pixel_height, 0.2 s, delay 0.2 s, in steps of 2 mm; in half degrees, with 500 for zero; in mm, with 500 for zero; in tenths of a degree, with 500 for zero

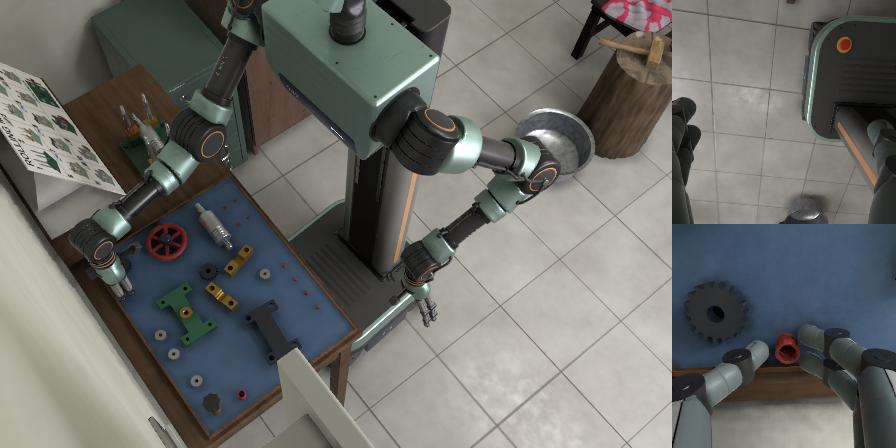R -474 1616 672, 0 100 -1, 61 -1 -79, 23, tips 0 -21 145, 12 19 147, -12 20 147. L 222 1732 687, 0 100 0, -67 0 74, 126, tips 0 75 145, 12 -74 147, -12 -74 147. Base. Camera 2446, 2 89 46, 100 -2 0

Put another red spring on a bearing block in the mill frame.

R118284415500500500487t500506500i500491500m500492500 L408298357500500500500 B500500500
